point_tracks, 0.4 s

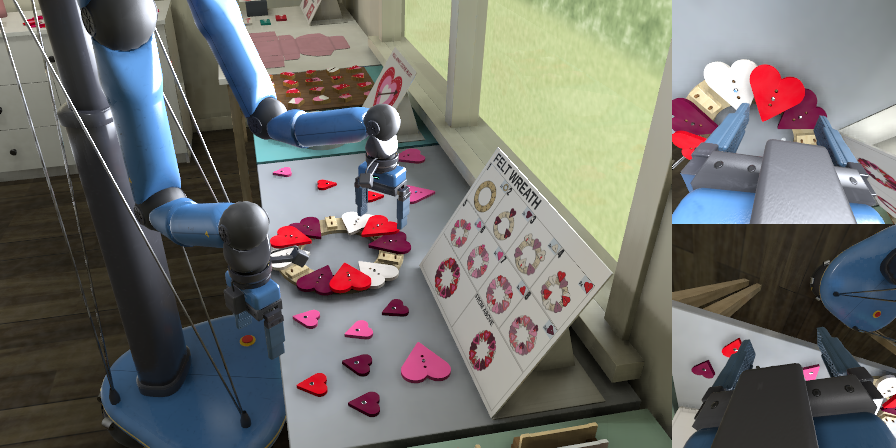R -132 191 1080, 4 85 53, -64 -39 67, 90. L 103 -19 1397, 4 85 53, 81 28 -52, 94. Base. Camera 795, -4 -85 -53
0: (250.7, 278.2, 1.016)
1: (276.7, 350.4, 1.043)
2: (241.3, 318.0, 1.117)
10: (381.0, 166.4, 1.334)
11: (403.0, 221.7, 1.368)
12: (359.8, 207.7, 1.426)
base: (0.000, 0.000, 0.000)

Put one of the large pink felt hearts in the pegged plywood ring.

0: (250.8, 278.2, 1.016)
1: (276.7, 350.5, 1.043)
2: (241.4, 318.0, 1.117)
10: (397.6, 145.1, 1.422)
11: (410.4, 201.4, 1.442)
12: (384.2, 181.7, 1.528)
